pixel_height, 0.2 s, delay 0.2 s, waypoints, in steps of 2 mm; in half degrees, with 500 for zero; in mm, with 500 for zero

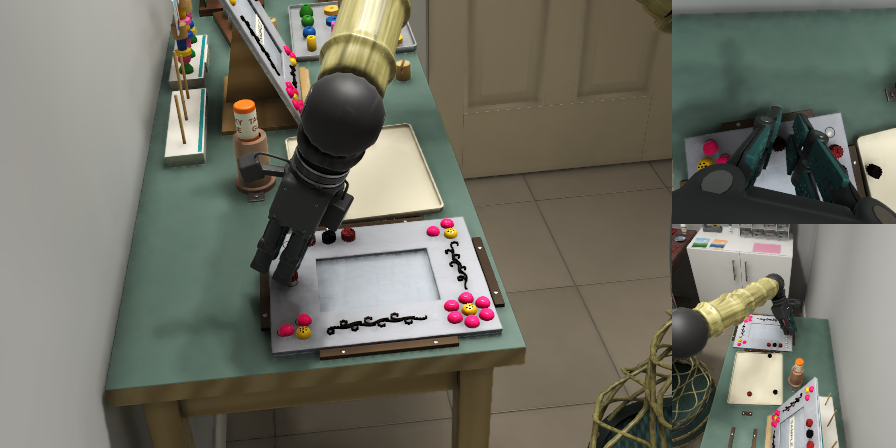R -110 645 832, -39 91 14, 34 0 94, 18. Camera 1510, -4 58 81, 100 6 0

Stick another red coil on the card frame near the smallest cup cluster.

R278263428500500500498
